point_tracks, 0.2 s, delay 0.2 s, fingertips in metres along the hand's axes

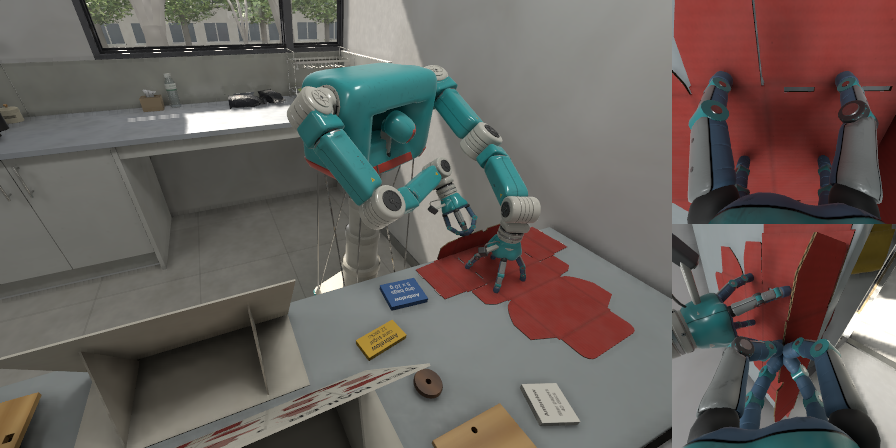R 404 27 939, 40 91 -8, 31 -5 95, 4, tips 0 -10 119, 7 0 118, 0 7 118, -9 0 119. L 465 140 888, 0 82 57, -94 -19 28, 126, tips 0 73 123, 73 0 123, 0 -73 123, -73 0 123. Base. Camera 630, 0 -82 -57
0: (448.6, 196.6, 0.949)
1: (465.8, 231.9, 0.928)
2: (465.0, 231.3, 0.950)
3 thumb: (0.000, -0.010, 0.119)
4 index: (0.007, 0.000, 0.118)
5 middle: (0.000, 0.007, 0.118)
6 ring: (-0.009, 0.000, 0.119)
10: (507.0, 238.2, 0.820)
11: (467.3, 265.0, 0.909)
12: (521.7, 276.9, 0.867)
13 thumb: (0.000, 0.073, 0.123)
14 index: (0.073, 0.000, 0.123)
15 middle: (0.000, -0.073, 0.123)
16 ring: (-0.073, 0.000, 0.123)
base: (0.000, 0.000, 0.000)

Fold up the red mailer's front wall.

0: (440.7, 187.7, 0.948)
1: (457.9, 223.1, 0.918)
2: (456.8, 222.4, 0.958)
3 thumb: (0.000, -0.017, 0.124)
4 index: (0.018, 0.000, 0.123)
5 middle: (0.000, 0.018, 0.123)
6 ring: (-0.019, 0.000, 0.123)
10: (504.6, 241.4, 0.830)
11: (467.6, 267.8, 0.919)
12: (518.5, 278.9, 0.878)
13 thumb: (0.000, 0.064, 0.127)
14 index: (0.070, 0.000, 0.124)
15 middle: (0.000, -0.069, 0.124)
16 ring: (-0.065, 0.000, 0.126)
